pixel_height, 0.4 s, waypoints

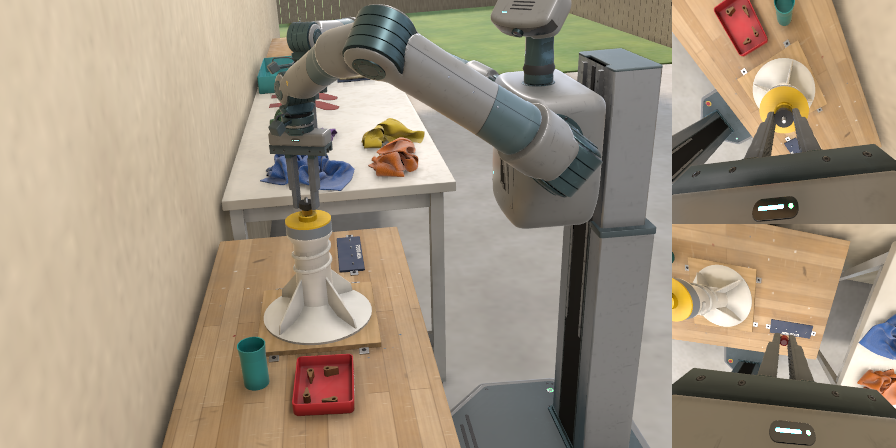R -97 506 1681, 0 100 0, -5 0 100, 15. L -110 564 1397, 0 100 -1, -94 0 33, 32. Base. Camera 869, -3 41 91, 100 8 0

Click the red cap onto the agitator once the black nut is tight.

R313139363500500500485 L306201305501623498468 B500500500
